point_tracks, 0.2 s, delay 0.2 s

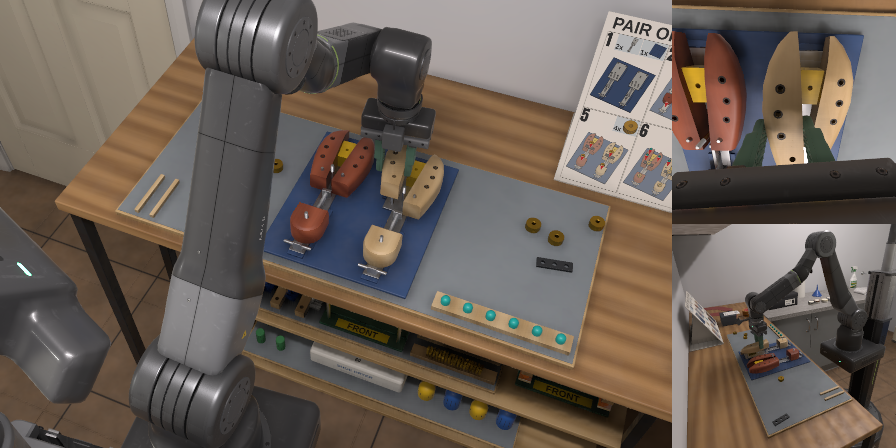R 99 -100 1244, 0 63 78, 96 20 -17, 37. Base. Camera 993, 0 -63 -78
0: (397.9, 110.9, 1.151)
1: (377.0, 160.8, 1.248)
2: (410.0, 167.2, 1.239)
base: (0.000, 0.000, 0.000)

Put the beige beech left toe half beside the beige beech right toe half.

0: (397.9, 120.3, 1.165)
1: (379.7, 169.2, 1.262)
2: (406.6, 174.9, 1.254)
